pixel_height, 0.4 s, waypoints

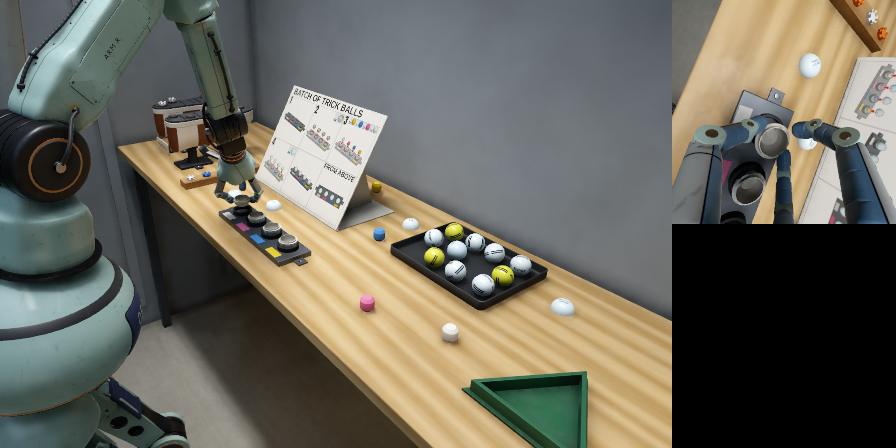R -237 521 1188, -2 87 50, 84 -26 48, 36, tips 0 -31 147, 16 10 143, -26 14 146. Base. Camera 585, 0 46 89, 100 0 0

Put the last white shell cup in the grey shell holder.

R242198047500500500485t500507498i500499500m507492497 B500500500
